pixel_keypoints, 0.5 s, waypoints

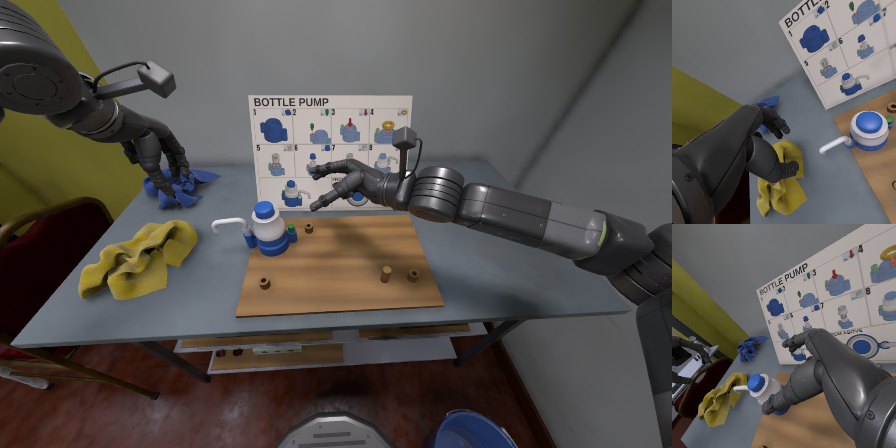R -38 -72 471, -93 29 23, -5 -71 70, 94, tips 16 -7 124, 24 101 126, 6 101 126, -10 40 66, -21 39 59. L -289 -80 419, 2 72 69, 19 68 -71, 45, tips 15 -16 124, 24 -76 126, 6 -76 126, -10 -40 66, -22 -39 60. Base. Head -3 37. Camera 464, 1 -70 -71

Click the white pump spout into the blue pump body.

done
